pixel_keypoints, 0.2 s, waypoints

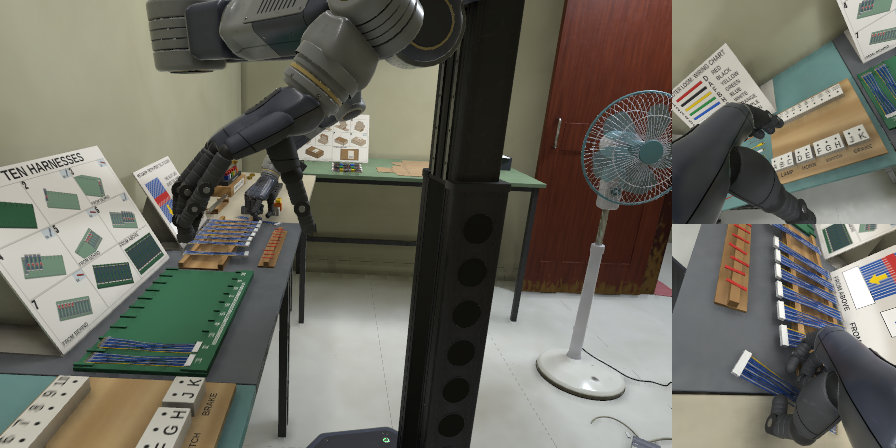R -227 -10 1441, -4 96 28, -44 24 -87, 16, tips 17 25 106, 17 68 108, 6 44 74, -10 40 66, -21 39 60. L -87 0 466, -4 96 28, 98 -1 19, 96, tips 15 12 123, 21 -106 124, 4 -106 125, -13 -107 122, -28 -104 102. Base. Camera 411, 4 -96 -28

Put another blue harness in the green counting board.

R427441502t500501500i501499500m500500500r500500500l500500500 L413315500471497500354500500 B500500500
